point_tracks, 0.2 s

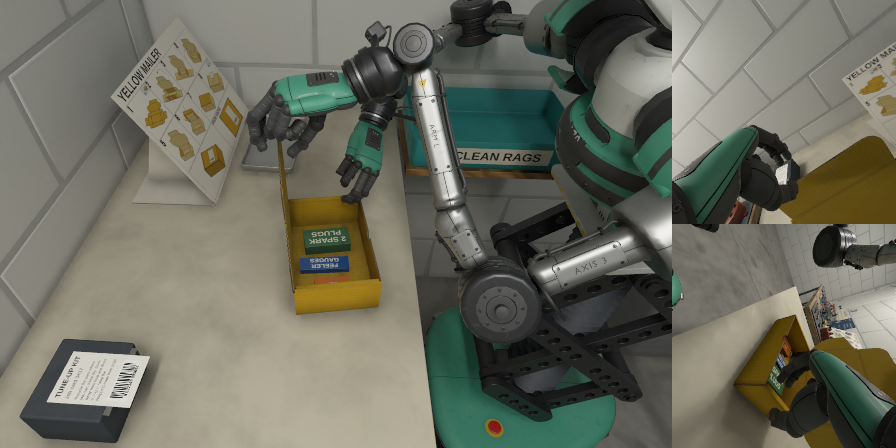R 25 -71 909, -51 66 55, 10 68 -72, 36, tips 15 21 124, 23 72 125, 6 73 125, -10 40 66, -21 39 59. L -81 -114 633, -43 69 59, 90 23 38, 30, tips 15 -24 125, 24 -70 126, 6 -69 125, -10 -40 66, -21 -39 60. Base. Camera 670, 2 -72 -69
0: (380.3, 144.1, 0.843)
1: (345.6, 180.0, 0.930)
2: (348.8, 197.2, 0.889)
3: (0.015, 0.021, 0.124)
4: (0.023, 0.072, 0.125)
5: (0.006, 0.073, 0.125)
6: (-0.010, 0.040, 0.066)
7: (-0.021, 0.039, 0.059)
10: (311.2, 67.7, 0.562)
11: (294.3, 148.1, 0.642)
12: (261.2, 137.6, 0.623)
13: (0.015, -0.024, 0.125)
14: (0.024, -0.070, 0.126)
15: (0.006, -0.069, 0.125)
16: (-0.010, -0.040, 0.066)
17: (-0.021, -0.039, 0.060)
base: (0.000, 0.000, 0.000)

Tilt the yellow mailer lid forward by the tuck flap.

0: (374.6, 152.0, 0.854)
1: (341.0, 188.0, 0.938)
2: (343.5, 202.8, 0.903)
3: (0.015, 0.026, 0.124)
4: (0.023, 0.067, 0.125)
5: (0.006, 0.068, 0.125)
6: (-0.010, 0.040, 0.065)
10: (311.9, 83.3, 0.575)
11: (292.4, 159.2, 0.654)
12: (265.9, 151.1, 0.638)
13: (0.015, -0.030, 0.125)
14: (0.024, -0.064, 0.126)
15: (0.006, -0.064, 0.125)
16: (-0.010, -0.040, 0.065)
17: (-0.021, -0.039, 0.059)
